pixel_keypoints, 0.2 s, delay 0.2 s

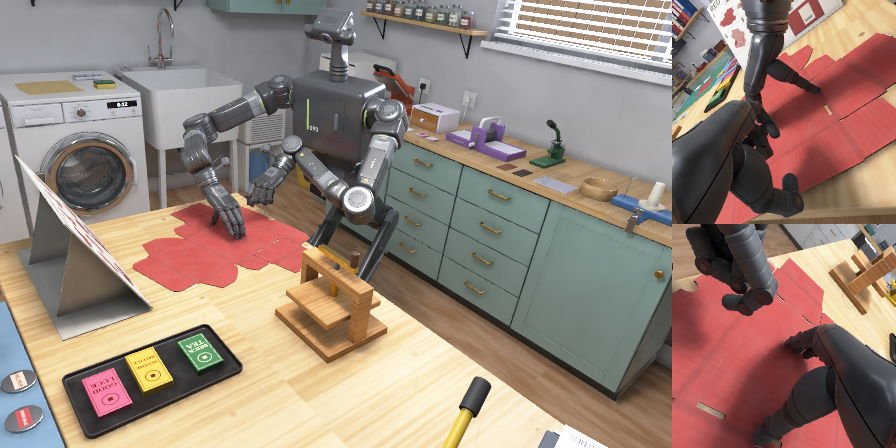R -328 12 1506, -7 90 42, 84 29 -47, 96, tips 15 -13 123, 21 106 124, 4 107 125, -13 107 122, -28 104 102. L -247 -52 1583, -22 94 26, 52 -12 85, 29, tips 16 -16 107, 16 -78 107, 6 -44 74, -10 -40 66, -21 -39 60. Base. Camera 1522, 10 -88 -46

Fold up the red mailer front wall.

R391454505380501505405517508t509510503m501495501r500500500 L431425509428477505420479510t500500500i500500500m500500500r500500500l500500500 B500500500
